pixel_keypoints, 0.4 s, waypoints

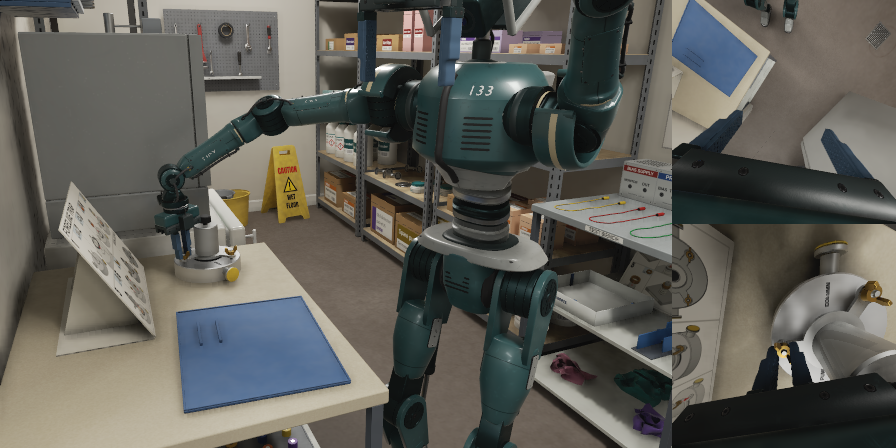R -406 77 1460, 5 93 35, 59 -31 74, 17. L 84 -183 670, 0 95 30, 71 22 -67, 110. Base. Camera 594, 0 -95 -31

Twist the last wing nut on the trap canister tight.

R341478500343544504353539497 L572127500 B500500500
